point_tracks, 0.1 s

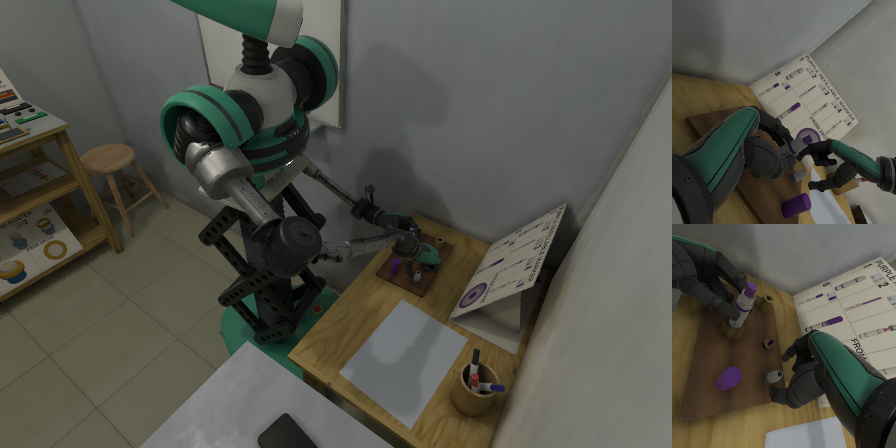R 249 140 1146, 3 74 67, 90 -31 31, 29, tips 15 16 124, 15 77 126, 6 44 74, -10 41 66, -21 39 60. L 238 44 1219, 25 64 -72, -97 15 -20, 15, tips 15 -28 124, 24 -58 126, 7 -59 125, -10 -43 56, -22 -42 51. Base. Camera 916, 1 -75 -66
0: (423.7, 241.6, 1.066)
1: (411.6, 272.9, 1.138)
2: (425.2, 267.1, 1.154)
3: (0.015, 0.016, 0.124)
4: (0.015, 0.077, 0.126)
5: (0.006, 0.044, 0.074)
6: (-0.010, 0.041, 0.066)
7: (-0.021, 0.039, 0.060)
10: (396.1, 213.3, 1.306)
11: (404.7, 237.7, 1.215)
12: (415.0, 236.0, 1.222)
13: (0.015, -0.028, 0.124)
14: (0.024, -0.058, 0.126)
15: (0.007, -0.059, 0.125)
16: (-0.010, -0.043, 0.056)
17: (-0.022, -0.042, 0.051)
base: (0.000, 0.000, 0.000)

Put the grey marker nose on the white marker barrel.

0: (422.6, 246.2, 1.077)
1: (411.7, 276.6, 1.151)
2: (423.6, 271.5, 1.165)
3: (0.015, 0.020, 0.124)
4: (0.015, 0.071, 0.126)
10: (396.1, 213.3, 1.306)
11: (406.8, 237.4, 1.217)
12: (412.9, 236.4, 1.221)
13: (0.017, -0.046, 0.119)
14: (0.022, -0.048, 0.122)
15: (0.006, -0.050, 0.121)
16: (-0.011, -0.042, 0.056)
